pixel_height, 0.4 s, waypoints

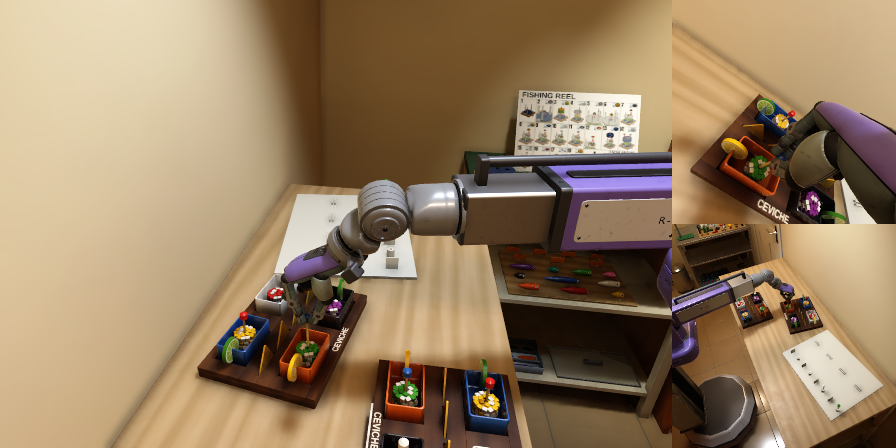R -45 487 619, 0 100 0, -94 0 33, 3, tips 15 37 122, 24 52 120, 5 58 123, -8 29 64, -17 31 56. Base. Camera 599, 0 46 89, 100 -1 0

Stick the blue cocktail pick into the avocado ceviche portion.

R305319105507501503497t499510497i499498500m500492496r500500499l501500501 B500500500
